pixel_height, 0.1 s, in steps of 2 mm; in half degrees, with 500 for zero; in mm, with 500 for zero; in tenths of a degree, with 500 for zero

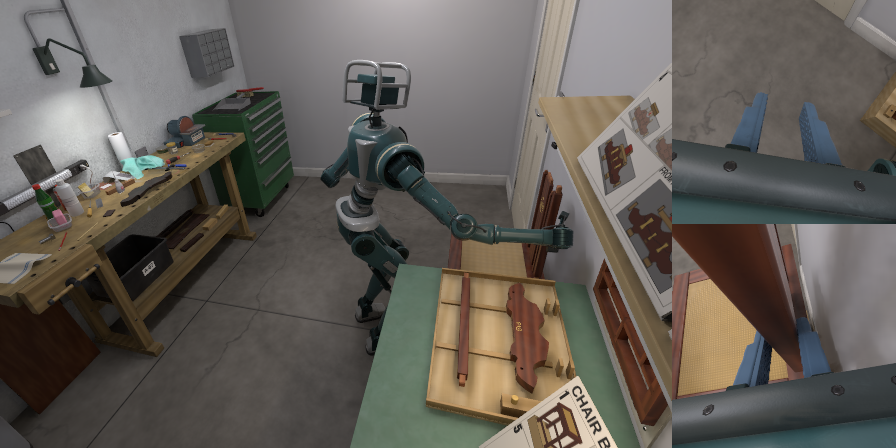R 703 879 1132, 24 61 75, 95 0 -30, 26. L 211 939 2011, 62 75 23, 20 14 -97, 33. Base. Camera 1713, -6 54 84, 99 10 0

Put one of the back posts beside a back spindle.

R545241415500500500475 L387169387 B500500500
